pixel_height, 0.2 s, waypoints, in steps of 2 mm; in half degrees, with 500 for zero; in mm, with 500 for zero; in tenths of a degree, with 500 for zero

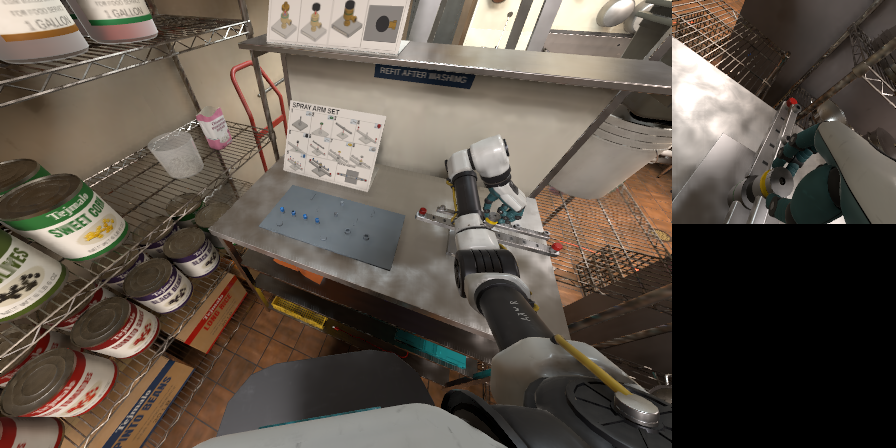R 480 500 464, 0 100 0, 91 0 -42, 24, tips 15 27 124, 24 66 125, 6 66 124, -10 43 56, -22 42 51. Base. Camera 1524, 0 76 65, 100 0 0

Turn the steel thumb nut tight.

R494215513500447500512t499493500i500506500m501507500r500499501l501499500 B500500500
